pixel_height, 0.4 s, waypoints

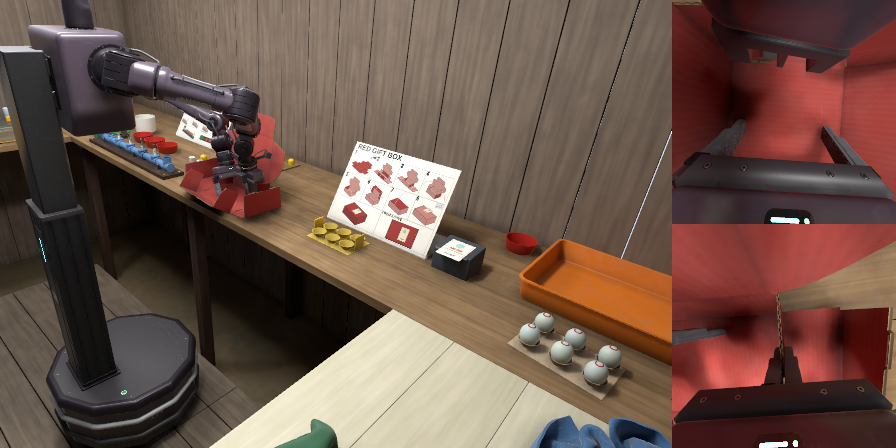R -272 657 1544, 13 98 12, 71 0 -71, 3. L -361 681 1603, 24 94 -25, -72 0 -69, 109. Base. Camera 698, 3 44 90, 100 -6 0

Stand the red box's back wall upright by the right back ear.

R253199028497499503497 L229178078502499503464 B500500500
